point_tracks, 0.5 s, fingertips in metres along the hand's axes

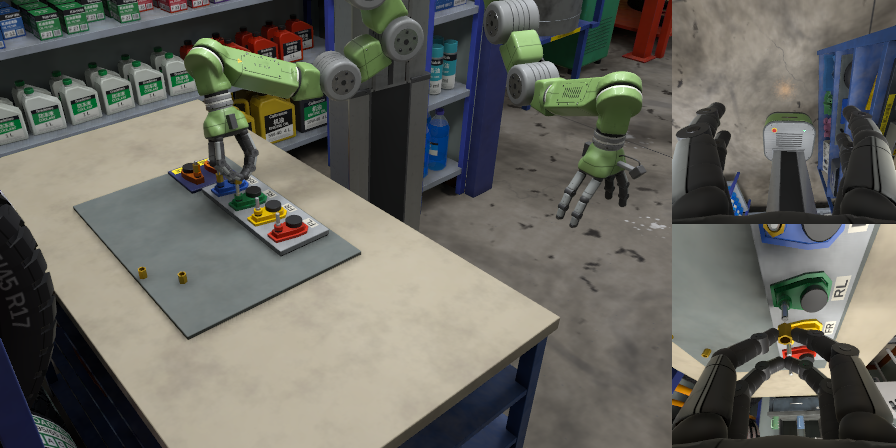R -213 -107 1445, 24 94 23, 82 -32 47, 10, tips 19 -12 146, 18 15 146, -18 6 144, -18 -6 144. L 544 -35 1390, 1 83 56, -86 30 -42, 126, tips 18 74 147, 18 -74 147, -18 -74 147, -18 74 147. Base. Camera 826, -1 -83 -55
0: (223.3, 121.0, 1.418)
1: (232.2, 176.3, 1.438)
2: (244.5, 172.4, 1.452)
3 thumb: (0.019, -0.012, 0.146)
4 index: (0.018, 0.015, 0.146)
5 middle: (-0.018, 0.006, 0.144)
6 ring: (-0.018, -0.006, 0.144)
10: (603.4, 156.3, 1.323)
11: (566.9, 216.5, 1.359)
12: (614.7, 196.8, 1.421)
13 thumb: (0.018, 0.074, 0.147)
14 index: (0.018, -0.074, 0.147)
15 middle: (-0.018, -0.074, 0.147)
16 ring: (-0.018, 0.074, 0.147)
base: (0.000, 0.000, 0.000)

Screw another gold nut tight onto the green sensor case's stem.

0: (223.0, 123.1, 1.423)
1: (234.1, 177.4, 1.446)
2: (242.2, 174.8, 1.455)
3 thumb: (0.019, -0.006, 0.144)
4 index: (0.018, 0.007, 0.143)
5 middle: (-0.018, 0.004, 0.143)
6 ring: (-0.018, -0.004, 0.143)
10: (603.3, 156.1, 1.323)
11: (566.9, 216.4, 1.359)
12: (614.6, 196.8, 1.421)
